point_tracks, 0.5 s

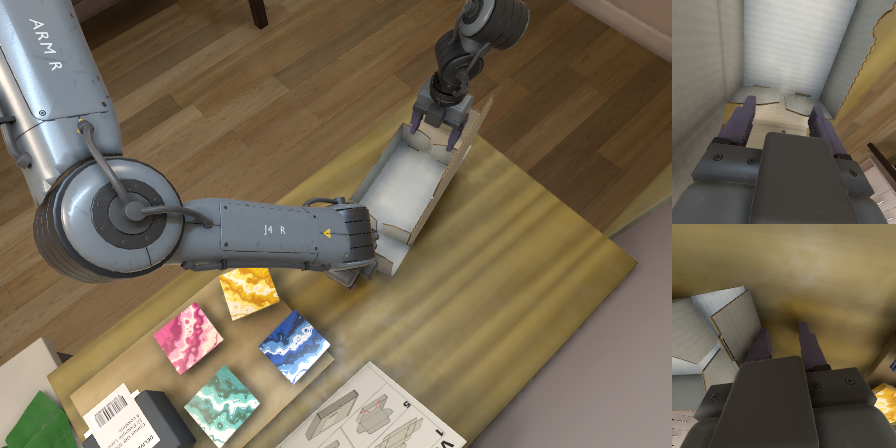R 38 94 826, 10 34 94, -53 81 -24, 40. L 206 -188 882, 1 43 90, -85 -48 24, 74. Base. Camera 814, -4 -41 -91
0: (349.9, 253.9, 0.714)
1: (361.8, 257.7, 0.834)
2: (346.1, 283.0, 0.819)
10: (445.4, 93.6, 0.773)
11: (412.7, 124.4, 0.893)
12: (452.6, 143.5, 0.871)
base: (0.000, 0.000, 0.000)

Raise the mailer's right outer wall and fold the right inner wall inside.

0: (341.1, 249.2, 0.689)
1: (366.7, 241.1, 0.801)
2: (351.2, 268.5, 0.802)
10: (444.9, 97.0, 0.782)
11: (411.6, 126.2, 0.902)
12: (451.4, 145.8, 0.881)
